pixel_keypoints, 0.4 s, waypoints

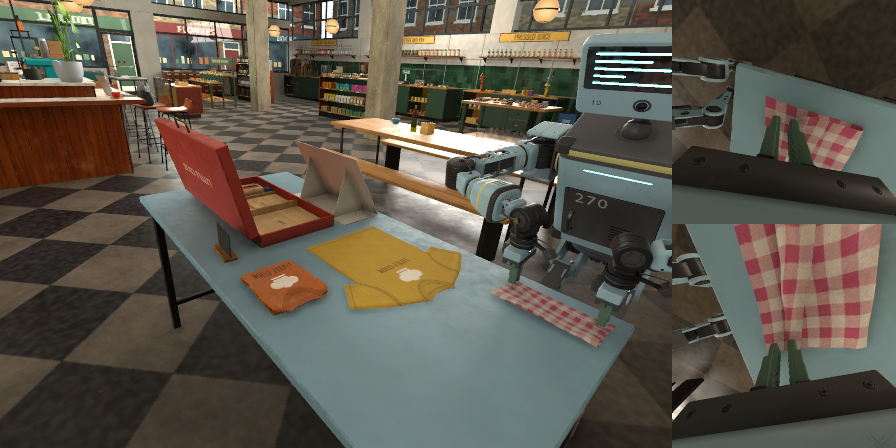R 541 164 1063, 6 88 48, -76 35 -54, 12. L 685 244 898, 6 87 49, -76 36 -54, 12. Base. Camera 588, 4 -91 -41

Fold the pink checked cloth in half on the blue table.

R690525522685569522680576523 L785578525768636526772626525
